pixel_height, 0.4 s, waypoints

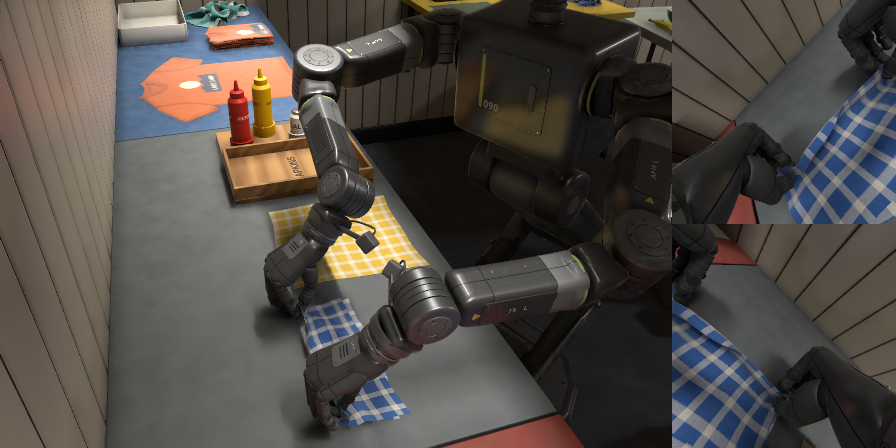R -72 670 707, -2 100 -1, -88 -2 -48, 0, tips 15 34 124, 22 46 124, 4 46 125, -12 47 122, -28 49 109. L -3 665 513, -2 100 0, 100 2 8, 0, tips 16 -34 123, 22 -47 125, 5 -45 125, -13 -47 122, -28 -49 109. Base. Camera 688, 0 57 82, 100 0 0

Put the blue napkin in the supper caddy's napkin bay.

R294291057500494500500t501512497i498494498m500497498r500501500l500500500 L335385058500495501500t501491497i498507497m500502500r500500500l500500500 B500500500
